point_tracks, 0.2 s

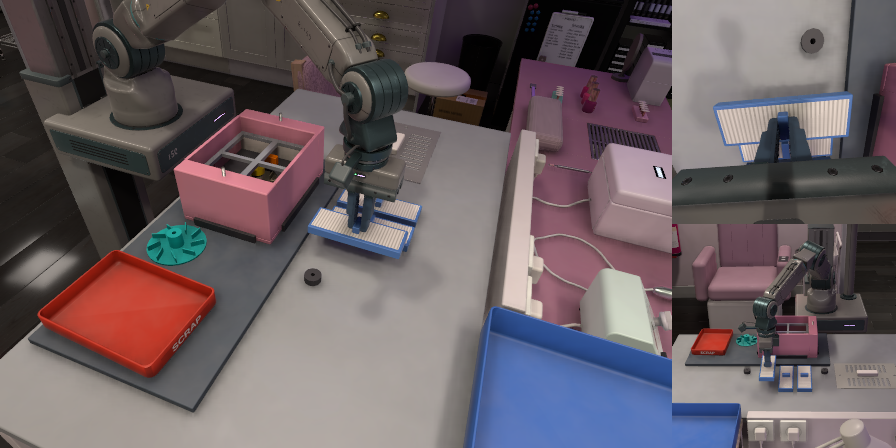R 37 -4 716, -5 75 66, -93 -27 24, 11. Base. Camera 1399, 5 -76 -65
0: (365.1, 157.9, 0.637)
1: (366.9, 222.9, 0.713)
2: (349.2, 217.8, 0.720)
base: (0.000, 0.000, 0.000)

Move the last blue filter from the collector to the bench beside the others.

0: (363.9, 178.9, 0.660)
1: (363.1, 239.0, 0.736)
2: (351.8, 235.7, 0.741)
